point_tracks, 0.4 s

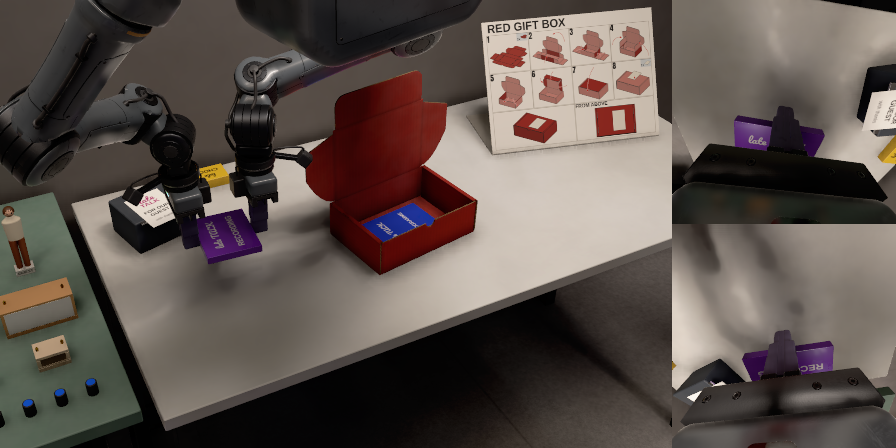R -142 1 1575, -1 82 58, 38 54 -75, 0. L -261 29 1536, 4 80 59, -39 -54 75, 0. Base. Camera 1045, -1 -81 -59
0: (254.9, 168.0, 1.506)
1: (256.3, 220.7, 1.582)
2: (259.7, 226.5, 1.567)
10: (180.1, 183.5, 1.465)
11: (188.4, 236.0, 1.544)
12: (191.2, 242.1, 1.529)
base: (0.000, 0.000, 0.000)

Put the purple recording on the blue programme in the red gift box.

0: (252.7, 167.1, 1.503)
1: (253.1, 220.2, 1.579)
2: (256.5, 226.0, 1.564)
10: (181.9, 182.5, 1.465)
11: (191.3, 234.7, 1.545)
12: (194.2, 240.8, 1.530)
base: (-0.004, -0.003, 0.001)
